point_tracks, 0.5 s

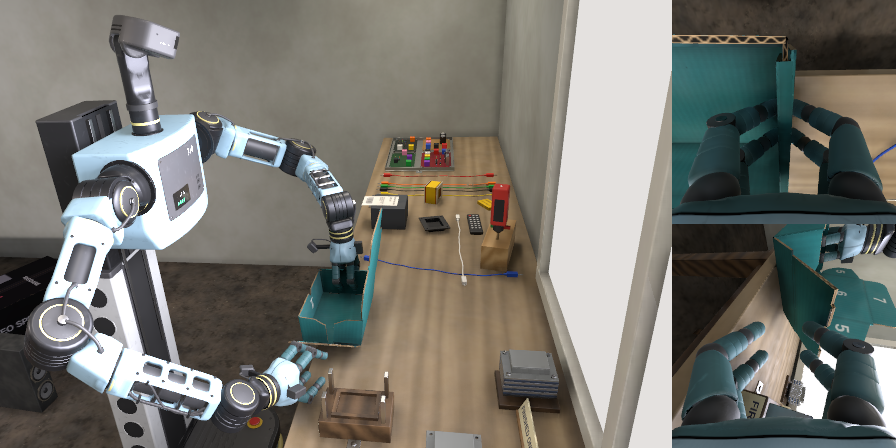R -45 287 1122, 58 -10 81, 9 -98 -18, 38, tips 18 -27 131, 19 27 131, -19 27 131, -19 -27 131. L 32 157 1438, 13 90 41, 19 -43 88, 3, tips 19 10 126, 19 -9 126, -19 -9 126, -19 10 127. Base. Camera 776, -6 -91 -42
0: (273.1, 385.2, 1.025)
1: (311.6, 378.5, 1.127)
2: (313.9, 351.8, 1.117)
3: (0.018, -0.027, 0.131)
4: (0.019, 0.027, 0.131)
5: (-0.019, 0.027, 0.131)
6: (-0.019, -0.027, 0.131)
10: (341.6, 242.4, 1.389)
11: (348.0, 281.4, 1.448)
12: (346.5, 286.0, 1.428)
13: (0.019, 0.010, 0.126)
14: (0.019, -0.009, 0.126)
15: (-0.019, -0.009, 0.126)
16: (-0.019, 0.010, 0.127)
base: (0.000, 0.000, 0.000)

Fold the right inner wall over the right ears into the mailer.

0: (284.5, 352.2, 1.076)
1: (321.2, 346.8, 1.178)
2: (320.4, 320.5, 1.170)
10: (341.7, 243.8, 1.391)
11: (347.9, 282.9, 1.449)
12: (346.6, 287.0, 1.431)
13: (0.019, -0.005, 0.118)
14: (0.019, 0.011, 0.115)
15: (-0.019, 0.015, 0.111)
16: (-0.019, -0.019, 0.106)
